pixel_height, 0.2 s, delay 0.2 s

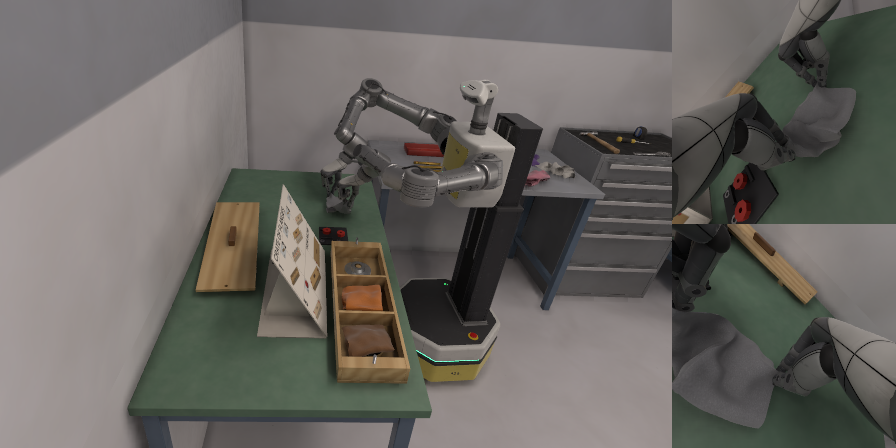R 31 813 1653, 0 100 0, -94 0 -33, 0, tips 17 41 135, 18 57 136, 7 49 68, -11 47 60. L 100 791 1513, -1 100 0, 95 0 -33, 0, tips 17 -43 135, 18 -58 136, 7 -48 68, -11 -47 60. Base. Camera 866, 4 51 86, 100 -7 0

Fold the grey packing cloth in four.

R329189063500501500500t504531486i506470485m500500500r500500500 L345200086500499500501t504469486i505532484m500500500r500500500 B500500500
